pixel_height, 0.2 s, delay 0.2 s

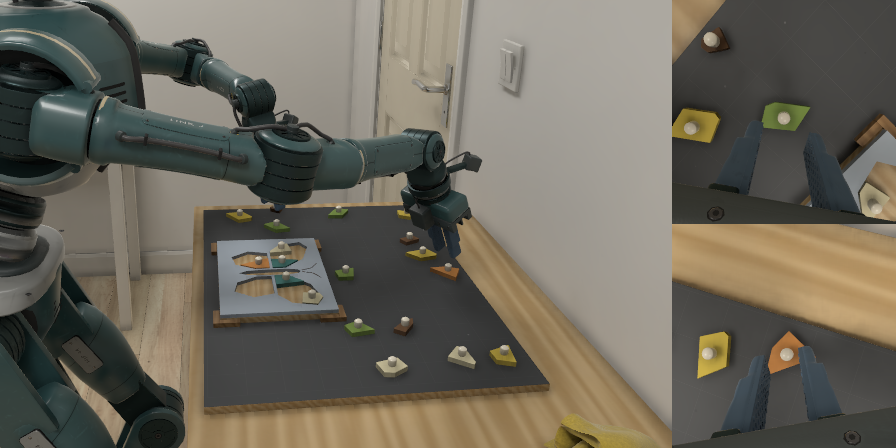R 210 503 1167, 32 90 29, 64 2 -77, 25. L -105 495 1347, 15 98 14, 64 1 -77, 36. Base. Camera 571, 1 37 93, 100 -4 0

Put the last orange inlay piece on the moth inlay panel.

R448261037500500500498 L272199077 B500500500
